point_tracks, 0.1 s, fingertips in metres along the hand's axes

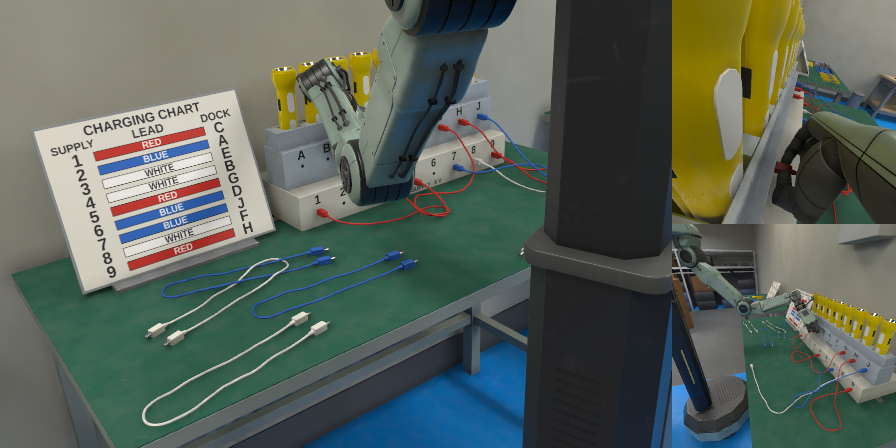R 46 -151 1539, -11 71 69, 88 -25 40, 1, tips 21 41 129, 24 67 132, 8 55 75, -14 52 67. Base. Camera 599, -7 -91 -40
0: (363.3, 111.0, 1.455)
1: (351.6, 156.4, 1.534)
2: (359.8, 154.5, 1.543)
3 thumb: (0.021, 0.041, 0.129)
4 index: (0.024, 0.067, 0.132)
5 middle: (0.008, 0.055, 0.075)
6 ring: (-0.014, 0.052, 0.067)
base: (0.000, 0.000, 0.000)

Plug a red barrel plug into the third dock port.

0: (363.3, 111.1, 1.456)
1: (351.7, 156.5, 1.535)
2: (359.7, 154.5, 1.543)
3 thumb: (0.021, 0.040, 0.129)
5 middle: (0.008, 0.055, 0.074)
6 ring: (-0.014, 0.051, 0.067)
